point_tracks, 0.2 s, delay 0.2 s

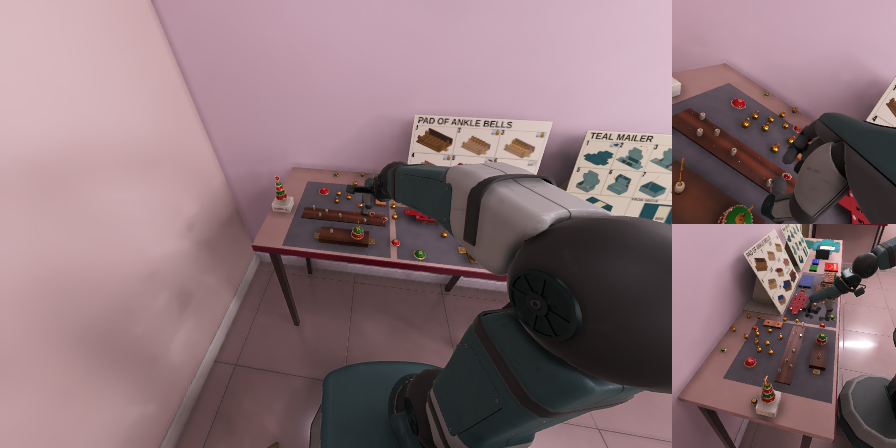R 84 -53 696, -21 62 76, 14 -75 65, 10, tips 17 29 107, 18 65 108, 6 44 74. Base. Camera 579, 0 -70 -71
0: (375.6, 176.1, 0.605)
1: (361.9, 209.6, 0.686)
2: (362.4, 202.7, 0.706)
3: (0.017, 0.029, 0.107)
4: (0.018, 0.065, 0.108)
5: (0.006, 0.044, 0.074)
base: (0.000, 0.000, 0.000)

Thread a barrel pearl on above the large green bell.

0: (370.8, 173.3, 0.642)
1: (366.6, 206.2, 0.725)
2: (365.0, 200.0, 0.743)
4: (0.018, 0.063, 0.108)
5: (0.005, 0.044, 0.074)
